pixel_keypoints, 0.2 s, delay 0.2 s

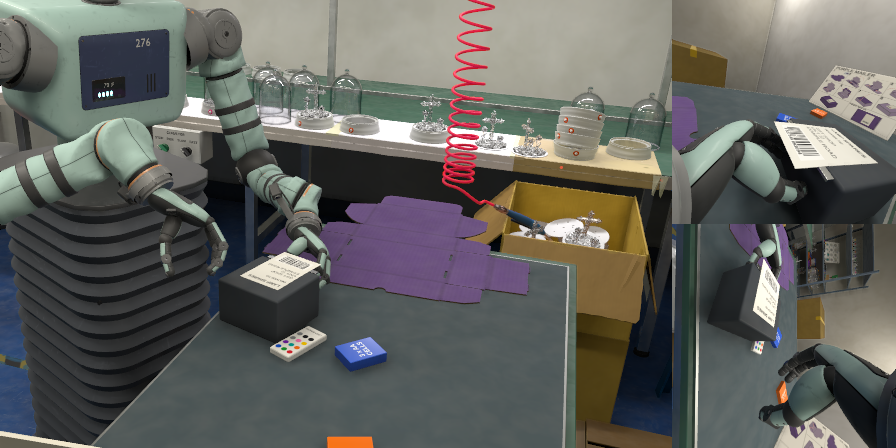R -205 62 990, 5 98 -20, 99 -2 16, 44, tips 13 11 105, 18 68 105, 3 67 105. L -72 95 1173, -48 71 -52, -85 -24 46, 43, tips 12 -12 104, 18 -68 106, 4 -68 105. Base. Camera 1416, 4 -92 -39

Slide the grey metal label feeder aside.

R353443498329567498379565499t500500500i501500500m500500500 L483516486430585487464602485t506503501i502497501m500500500 B500500500
